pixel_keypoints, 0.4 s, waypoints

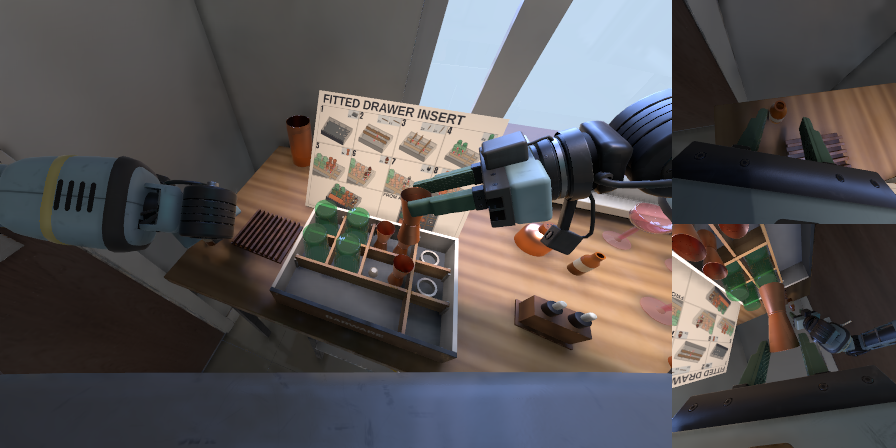R 117 -37 307, -80 15 58, -38 62 -68, 41. L -293 -1 501, -53 7 85, 66 -60 46, 46. Base. Head 0 52. Camera 494, 0 -62 -79

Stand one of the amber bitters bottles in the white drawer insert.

R636491800555485690551518743 L371491499 B500500500
